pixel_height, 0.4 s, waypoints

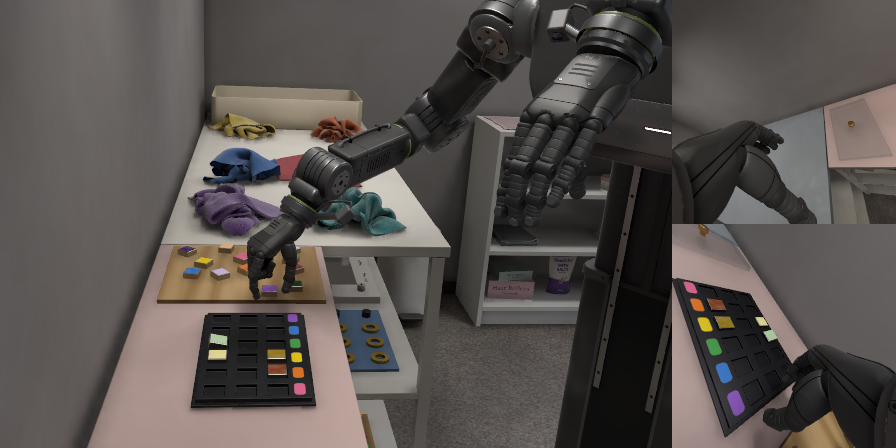R -78 466 1032, 0 100 -1, -84 0 -54, 24, tips 13 14 105, 13 65 106, 5 36 62, -8 34 55, -18 33 50. L 178 159 559, 0 100 0, 75 0 66, 81, tips 13 10 103, 18 -89 104, 3 -90 105, -11 -90 102, -24 -88 86. Base. Camera 519, 2 32 95, 100 -5 0

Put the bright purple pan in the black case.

R269273047501553499501t500500500i500500500m500500500l501500499 L544196360 B500500500
